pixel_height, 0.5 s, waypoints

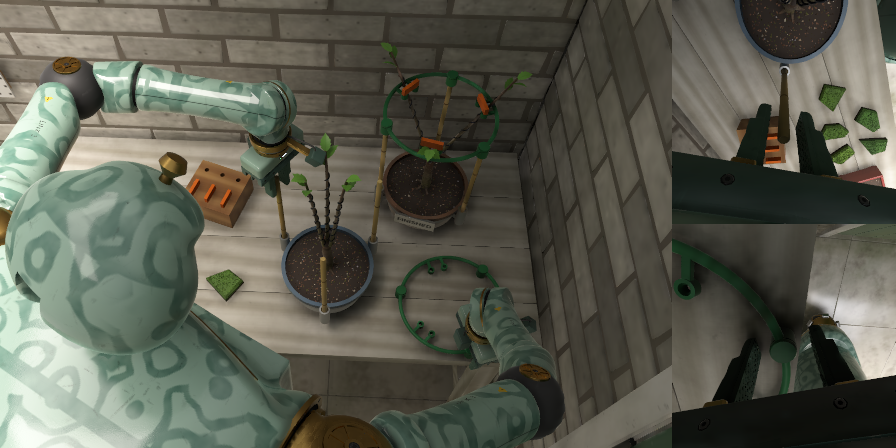R 276 1203 418, 0 100 -1, 26 -1 -96, 48. L -104 934 643, 0 100 0, -64 0 -77, 26. Base. Camera 1218, 0 86 51, 100 0 0

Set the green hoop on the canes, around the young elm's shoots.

R469350015500500500452 L277183284500500500500 B500500500
